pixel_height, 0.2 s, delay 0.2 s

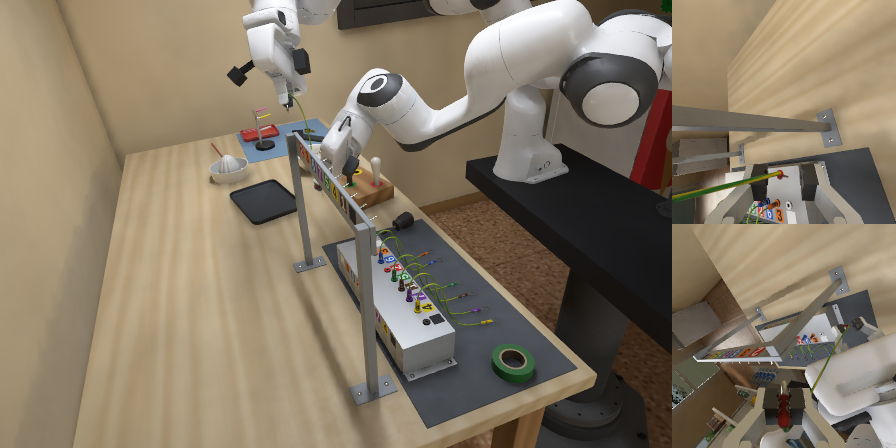R -116 231 826, 7 83 -55, 20 53 83, 8. L -72 415 835, -55 55 -63, -7 72 69, 24. Camera 586, -5 53 85, 100 9 0

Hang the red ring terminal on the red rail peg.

R285099354500500500492 L318181171500500500476
